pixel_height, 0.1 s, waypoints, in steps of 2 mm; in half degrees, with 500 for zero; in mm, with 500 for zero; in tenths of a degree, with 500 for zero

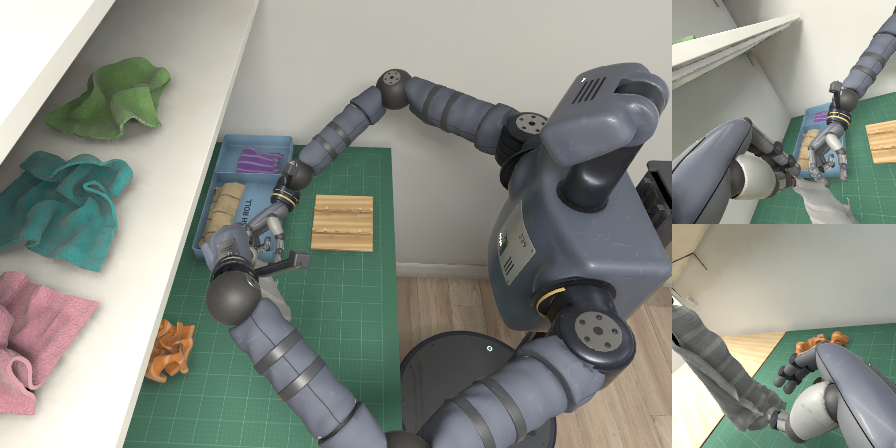R -149 867 597, 21 39 -89, -97 1 -23, 23, tips 15 27 124, 23 66 125, 6 66 126, -10 40 66, -22 39 59. L -156 699 495, 4 92 39, 40 34 -85, 0, tips 13 -41 126, 25 -48 125, 6 -51 127, -10 -43 56, -22 -42 51. Base. Camera 1840, 0 78 63, 100 0 0

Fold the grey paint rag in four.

R268265485500500500501t500500500i500500500m500499500r500500500l501501499 L248254570500499500500t503482494i497507497m499511494r500500500l501501501 B500500500
